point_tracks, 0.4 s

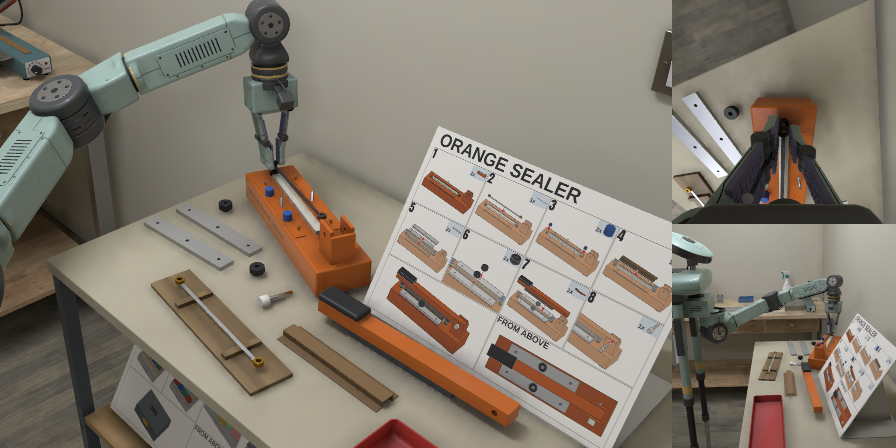R -113 -124 1495, 1 89 46, 91 -20 36, 12. Base. Camera 1630, 3 -84 -53
0: (269.6, 91.3, 1.440)
1: (264.3, 156.3, 1.489)
2: (281.0, 153.3, 1.501)
base: (0.000, 0.000, 0.000)

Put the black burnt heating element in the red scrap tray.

0: (269.2, 82.3, 1.432)
1: (267.3, 147.5, 1.482)
2: (277.7, 145.7, 1.490)
